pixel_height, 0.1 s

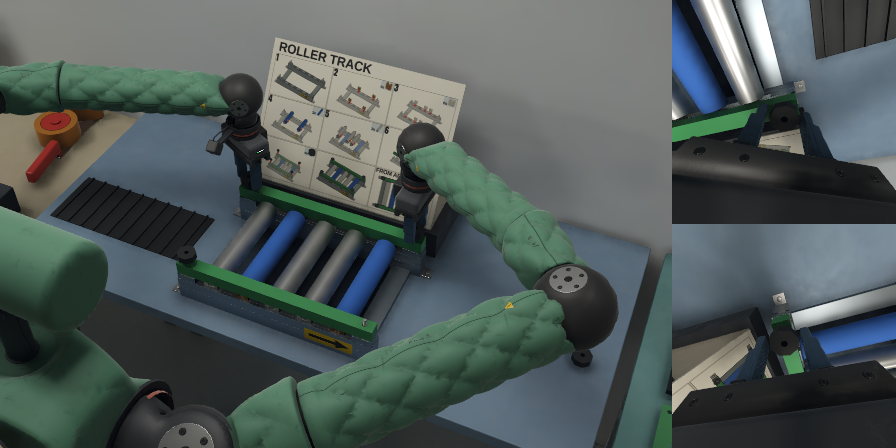R 144 1206 1235, 0 100 0, -47 0 -88, 44. L -196 1206 1395, 0 100 0, -61 1 79, 44. Base. Camera 1322, -1 69 72, 100 1 0

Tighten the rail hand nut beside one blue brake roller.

R414228116500445500500 L248176116500445500500 B500500500
